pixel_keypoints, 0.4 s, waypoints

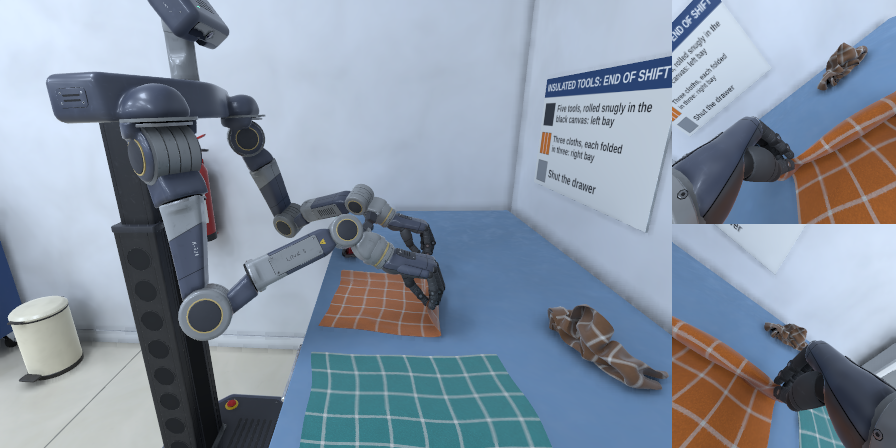R 202 159 761, 38 89 26, 91 -32 -26, 0, tips 15 37 125, 21 51 126, 4 48 125, -13 47 121, -28 49 109. L 242 89 980, 37 91 19, -91 31 26, 0, tips 16 -41 125, 22 -54 127, 4 -52 125, -13 -47 121, -27 -49 110. Base. Camera 1282, -4 -95 -30

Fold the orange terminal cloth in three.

R573537500587612500596608500t501515495i499490497m501496498r500500500l500500500 L571488500582548500589545500t500484494i498510496m500504498r500500500l500500500 B500500500
